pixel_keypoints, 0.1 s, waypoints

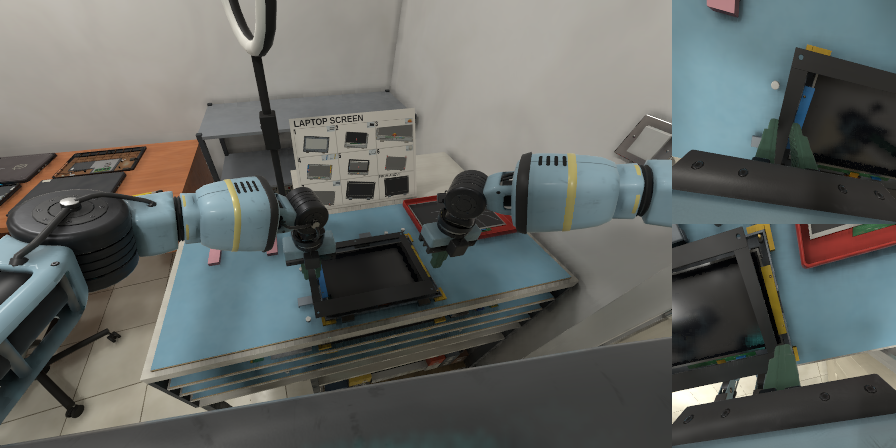R 244 92 615, 0 71 71, 98 -15 15, 0. L -60 123 633, -1 71 70, 98 -15 16, 18. Base. Head -8 45. Camera 588, 0 -71 -71

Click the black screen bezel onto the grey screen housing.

R615505498595556500602554500 L482525519487569515480571520 B500500500 E499500
